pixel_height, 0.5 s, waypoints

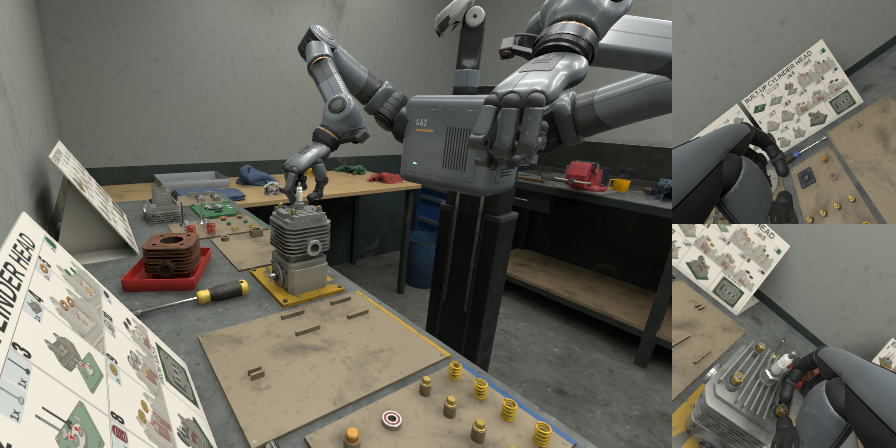R -65 202 805, -1 100 1, -86 0 -52, 6, tips 16 30 107, 25 61 109, 6 44 65, -13 41 59. L 203 62 440, 0 100 0, 77 0 64, 6, tips 17 -30 108, 25 -62 109, 6 -44 75, -13 -40 66. Base. Camera 379, 1 29 96, 100 -4 0

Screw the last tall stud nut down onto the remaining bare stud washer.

R302202177499482499499t501500501i500501500m500500509r500500507 L503169318500500500501t500499499i500501500m500501500r500500499 B500500500
